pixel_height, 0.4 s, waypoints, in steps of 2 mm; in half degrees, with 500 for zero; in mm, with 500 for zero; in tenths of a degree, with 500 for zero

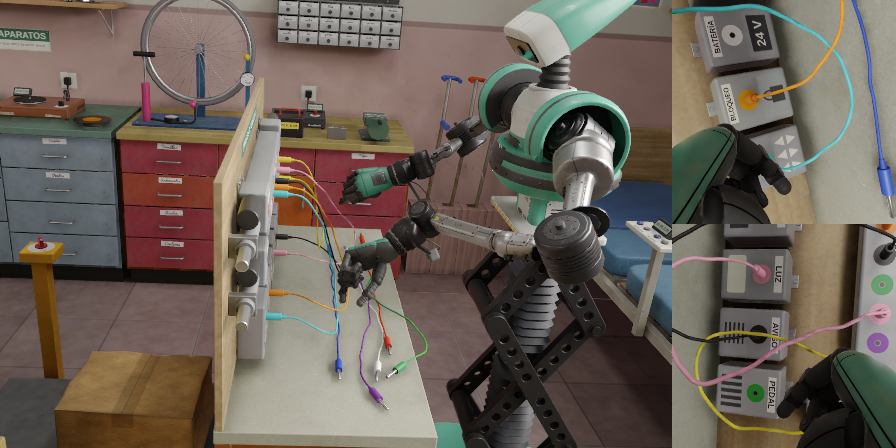R 71 586 1681, -55 63 54, -76 -12 -64, 16, tips 15 25 125, 15 69 125, 7 43 74, -10 40 66, -21 39 60. L 71 625 1192, -35 65 -67, 77 -20 -60, 16, tips 15 -25 124, 15 -69 125, 6 -44 74, -10 -40 66, -21 -39 59. Base. Camera 1590, 2 36 93, 100 -6 0

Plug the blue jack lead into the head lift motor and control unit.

R351231443494552487501t500500500i500500500m500500500r500500500l499500499 L347322458511446513501t500500500i500500500m500500500r500500500l500500499 B500500500
